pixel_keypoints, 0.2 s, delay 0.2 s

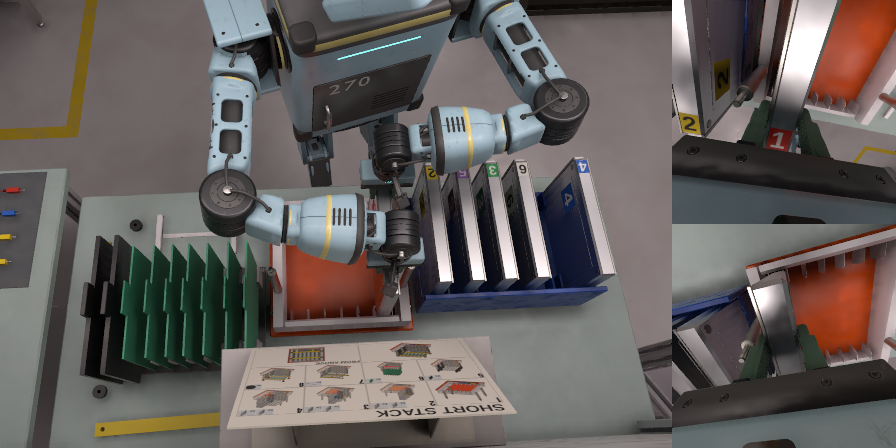R 115 93 1154, -1 37 93, -100 4 -3, 35. L 106 -71 1217, -1 36 93, -100 4 -3, 35. Base. Camera 2119, 1 -37 -93

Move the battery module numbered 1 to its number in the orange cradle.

R557539515561565513540566513 L550420513540456512549455512 B500500500
